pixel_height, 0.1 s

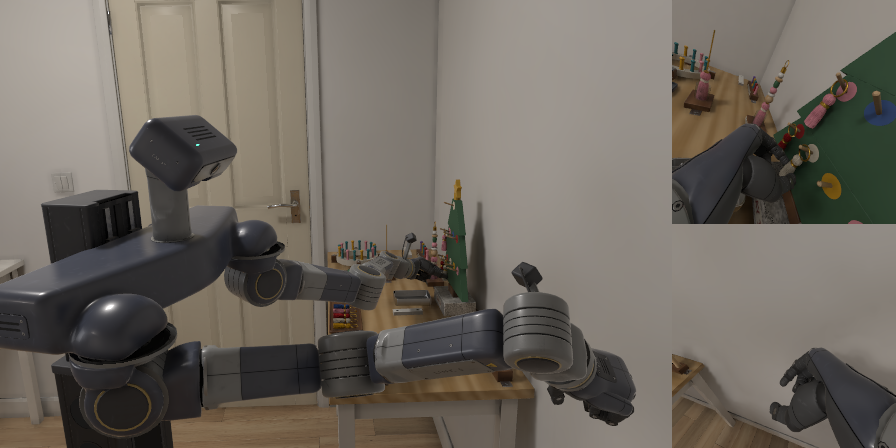R 315 400 619, 0 82 57, 100 -1 2, 14, tips 15 26 124, 15 67 126, 7 43 75, -10 41 66, -22 39 59. L 333 559 1573, 91 42 0, 0 0 -100, 5, tips 15 -33 124, 16 -62 125, 6 -45 63, -10 -42 56, -22 -41 51. Base. Camera 664, -1 24 97, 100 2 0

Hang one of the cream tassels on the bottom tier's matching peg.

R574396264500500500501t500500500i499500500m500500500r500500500l500500500 L442273105500500500504t500503500i500497500m500500501r500500500l500500500
